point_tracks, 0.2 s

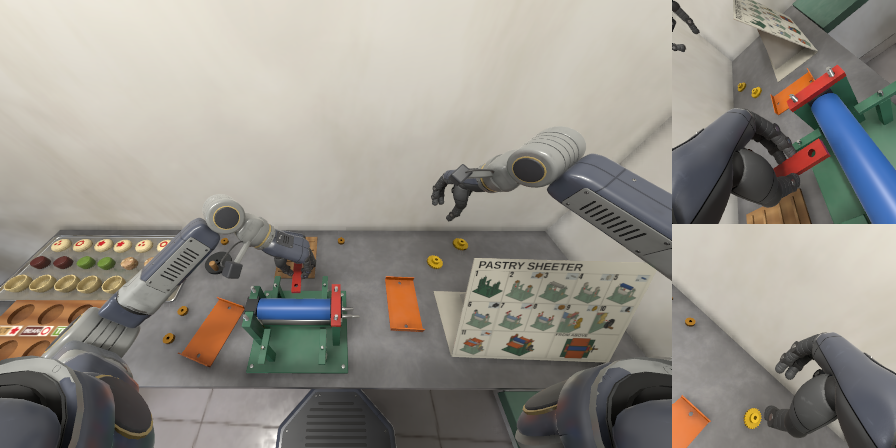R 269 -40 555, 0 67 74, -18 -73 66, 41, tips 15 19 125, 24 74 126, 6 75 126, -10 40 66, -21 39 59. L -97 123 573, 0 66 75, -100 4 -3, 16, tips 15 -29 124, 24 -60 125, 7 -60 126, -10 -43 56, -22 -42 51. Base. Head 0 48. Camera 1528, 0 -67 -75
0: (464.6, 165.2, 0.466)
1: (449.9, 215.7, 0.535)
2: (437.8, 198.9, 0.575)
3: (0.015, 0.019, 0.125)
4: (0.024, 0.074, 0.126)
5: (0.006, 0.075, 0.126)
6: (-0.010, 0.040, 0.066)
7: (-0.021, 0.039, 0.059)
10: (289.5, 243.4, 0.482)
11: (289.8, 271.3, 0.572)
12: (303.9, 270.7, 0.573)
13: (0.015, -0.029, 0.124)
14: (0.024, -0.060, 0.125)
15: (0.007, -0.060, 0.126)
16: (-0.010, -0.043, 0.056)
17: (-0.022, -0.042, 0.051)
base: (0.000, 0.000, 0.000)
head: (0.002, 0.839)

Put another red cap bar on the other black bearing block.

0: (464.6, 165.3, 0.466)
1: (450.0, 215.8, 0.535)
2: (437.7, 198.9, 0.575)
3: (0.015, 0.019, 0.124)
6: (-0.010, 0.040, 0.065)
10: (262.6, 251.8, 0.448)
11: (270.5, 280.3, 0.538)
12: (279.4, 280.1, 0.538)
13: (0.018, -0.058, 0.113)
14: (0.022, -0.046, 0.120)
15: (0.005, -0.046, 0.119)
16: (-0.011, -0.043, 0.056)
